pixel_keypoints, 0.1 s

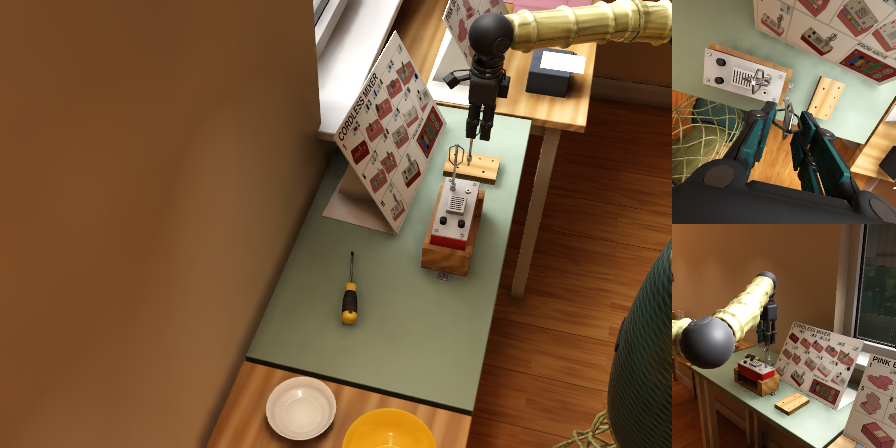R 312 -213 1701, 4 67 74, 28 -72 64, 31. Base. Camera 1393, -4 -67 -74

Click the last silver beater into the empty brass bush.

R649307489642382491645365487 B500500500
